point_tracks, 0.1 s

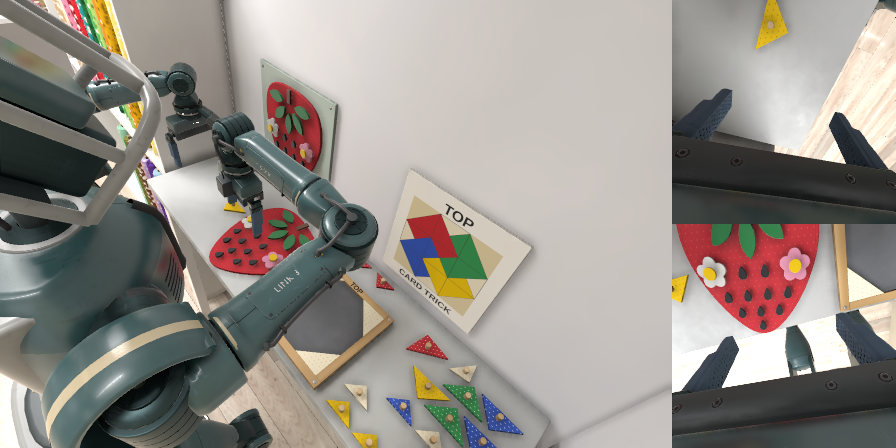R -209 -25 787, -10 70 71, 61 60 -51, 110. L -384 -195 962, -10 71 70, -69 46 -56, 110. Base. Camera 742, 9 -71 -70
0: (238.0, 169.7, 0.702)
1: (230.3, 196.2, 0.820)
2: (257.5, 229.7, 0.753)
10: (188.8, 113.2, 0.878)
11: (175.5, 161.5, 0.926)
12: (217.9, 145.2, 0.999)
base: (0.000, 0.000, 0.000)

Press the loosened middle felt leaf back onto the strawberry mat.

0: (237.0, 170.3, 0.699)
1: (229.2, 197.0, 0.817)
2: (256.5, 230.5, 0.750)
10: (188.9, 113.2, 0.878)
11: (175.6, 161.6, 0.926)
12: (218.0, 145.3, 0.999)
